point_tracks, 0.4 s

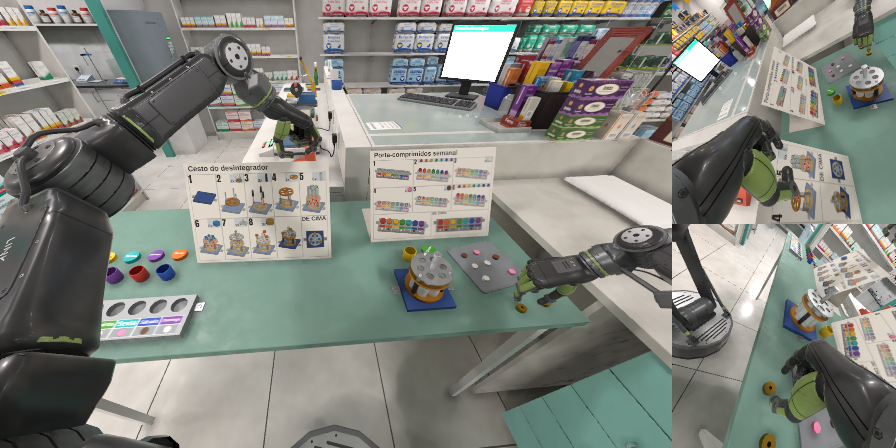R 484 187 557, 0 76 66, -98 -12 15, 22, tips 15 21 124, 15 73 125, 6 44 74, -10 40 66, -21 39 60. L -89 -164 549, 1 76 65, -87 32 -37, 16, tips 17 -25 107, 17 -69 108, 7 -44 74, -10 -41 66, -21 -39 60. Base. Camera 557, 0 -76 -65
0: (561.2, 268.1, 0.479)
1: (539.0, 299.7, 0.554)
2: (520.1, 296.7, 0.561)
3: (0.015, 0.021, 0.124)
4: (0.015, 0.073, 0.125)
5: (0.006, 0.044, 0.074)
6: (-0.010, 0.040, 0.066)
7: (-0.021, 0.039, 0.060)
10: (292.5, 101.7, 0.470)
11: (291.9, 157.7, 0.542)
12: (305.6, 154.6, 0.555)
13: (0.017, -0.025, 0.107)
14: (0.017, -0.069, 0.108)
15: (0.007, -0.044, 0.074)
16: (-0.010, -0.041, 0.066)
17: (-0.021, -0.039, 0.060)
base: (0.000, 0.000, 0.000)

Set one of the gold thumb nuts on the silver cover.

0: (559.0, 270.5, 0.483)
1: (537.2, 301.4, 0.559)
2: (518.6, 298.6, 0.565)
6: (-0.010, 0.040, 0.065)
7: (-0.021, 0.039, 0.059)
10: (292.5, 101.6, 0.470)
11: (291.8, 157.7, 0.542)
12: (305.7, 154.5, 0.555)
13: (0.016, -0.025, 0.107)
14: (0.017, -0.068, 0.108)
15: (0.007, -0.044, 0.073)
16: (-0.010, -0.040, 0.066)
